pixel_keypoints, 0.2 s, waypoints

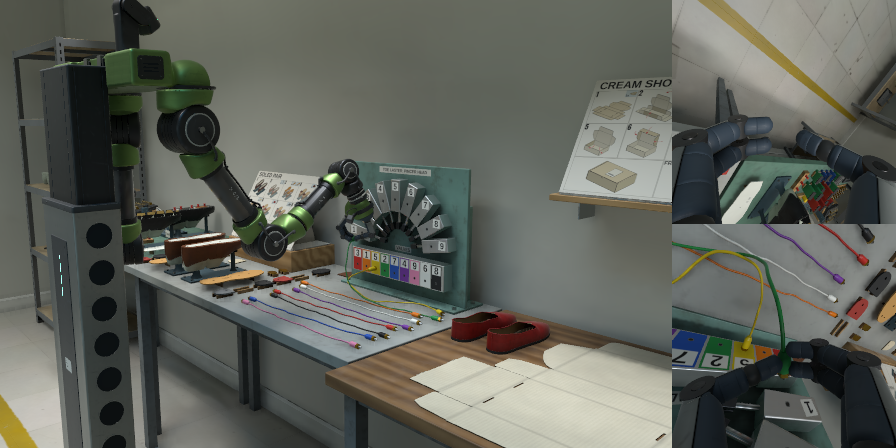R 55 54 1969, -15 86 49, -93 -29 21, 4, tips 0 -10 126, 12 10 131, -12 11 131. L -912 40 2315, -39 83 40, -84 -50 21, 23, tips 0 20 130, 12 -19 130, -12 -19 130. Base. Camera 564, -1 -99 -17

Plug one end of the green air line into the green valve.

R529488491526537492522535492t500515490i500484490m500483490 L265474500252509501263520500t500500500i500500500m500500500 B500500500
